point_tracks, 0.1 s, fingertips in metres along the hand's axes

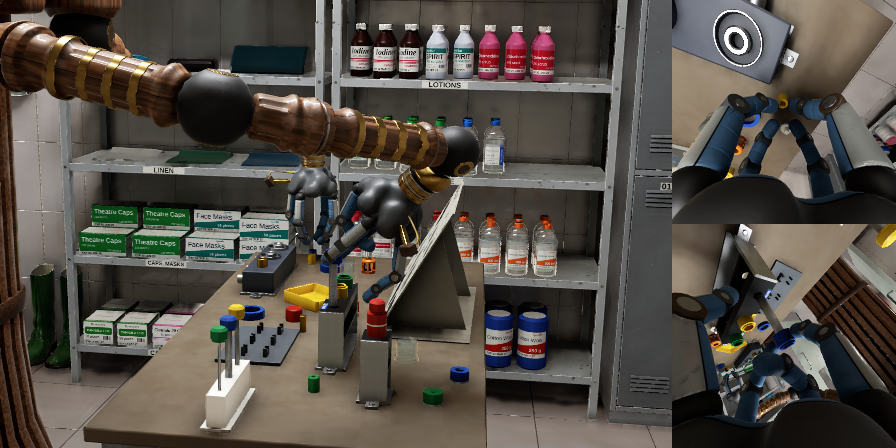R 3 51 1668, -67 60 45, -63 -77 9, 46, tips 0 -91 179, 23 3 182, 0 -26 113, -22 -1 181. L -60 32 2402, -2 98 21, -86 -12 50, 28, tips 0 24 179, 24 0 179, 0 -24 178, -24 0 178. Base. Camera 601, 1 -98 -21
0: (384.2, 211.1, 1.614)
1: (348.5, 267.2, 1.665)
2: (324.8, 238.0, 1.671)
3 thumb: (0.000, -0.091, 0.179)
4 index: (0.023, 0.003, 0.182)
5 middle: (0.000, -0.026, 0.113)
6 ring: (-0.022, -0.001, 0.181)
10: (311.9, 188.6, 2.377)
11: (303.2, 234.4, 2.414)
12: (319.4, 236.9, 2.390)
13 thumb: (0.000, 0.024, 0.179)
14 index: (0.024, 0.000, 0.179)
15 middle: (0.000, -0.024, 0.178)
16 ring: (-0.024, 0.000, 0.178)
base: (0.000, 0.000, 0.000)

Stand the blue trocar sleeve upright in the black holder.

0: (383.9, 214.3, 1.616)
1: (348.2, 270.2, 1.666)
2: (324.5, 240.9, 1.672)
4 index: (0.011, 0.001, 0.176)
5 middle: (0.000, -0.025, 0.114)
6 ring: (-0.010, 0.000, 0.175)
10: (311.8, 188.6, 2.377)
11: (303.1, 234.5, 2.414)
12: (319.4, 237.0, 2.390)
14 index: (0.025, 0.000, 0.179)
15 middle: (0.000, -0.024, 0.179)
16 ring: (-0.025, 0.000, 0.179)
